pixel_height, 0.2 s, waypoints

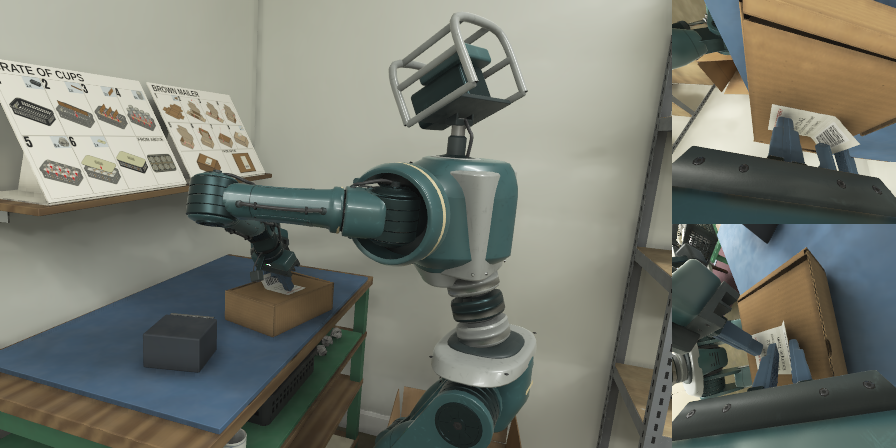R -153 400 1268, 16 77 -62, -71 53 47, 16. L -101 410 1217, 32 82 48, -83 1 55, 0. Base. Camera 518, 1 19 98, 100 -6 0

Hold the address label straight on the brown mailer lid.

R269264140514500522506 L287286102499500501500 B500500500
